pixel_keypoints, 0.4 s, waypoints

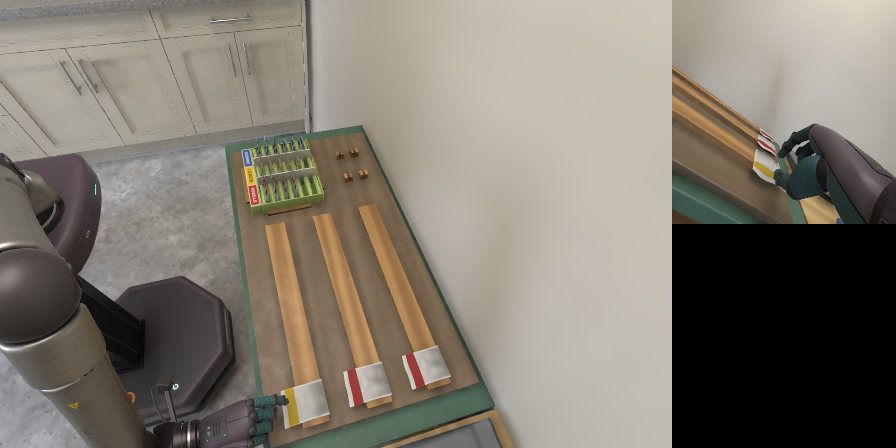R -118 358 654, 64 27 72, 72 -54 -44, 4, tips 15 39 123, 21 71 125, 6 45 62, -10 43 56, -21 42 51. Base. Camera 808, 3 -57 -82

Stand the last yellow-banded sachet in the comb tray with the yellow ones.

R384786504435775501442771505t500500500m500499501r500499500l500500500 B500500500
